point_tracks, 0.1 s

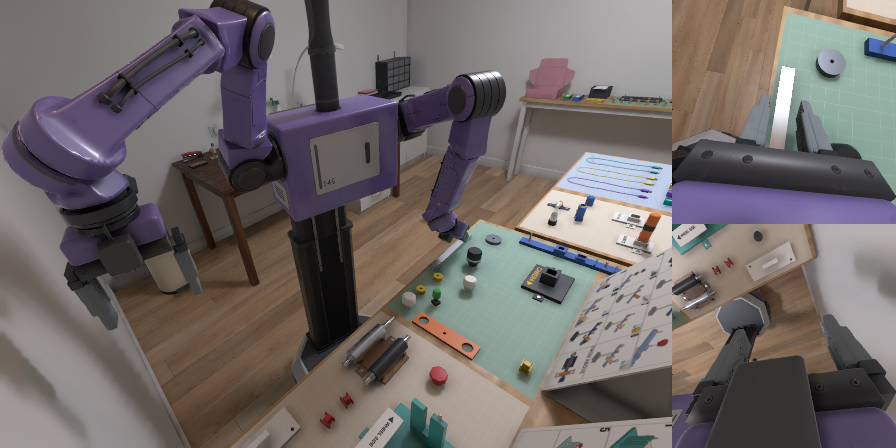R -243 100 422, 10 84 53, -86 34 -38, 94. L 407 37 1047, 57 29 77, 70 33 -64, 34. Base. Camera 682, -10 -84 -53
0: (110.4, 222.0, 0.358)
1: (196.8, 280.4, 0.443)
2: (104.4, 316.9, 0.400)
10: (447.0, 223.8, 0.954)
11: (465.4, 237.2, 1.030)
12: (450.0, 231.4, 1.064)
base: (0.000, 0.000, 0.000)

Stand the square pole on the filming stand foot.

0: (111.0, 221.9, 0.358)
1: (197.3, 280.4, 0.443)
2: (104.9, 316.8, 0.400)
10: (446.1, 232.2, 0.970)
11: (464.3, 244.8, 1.046)
12: (449.2, 238.9, 1.080)
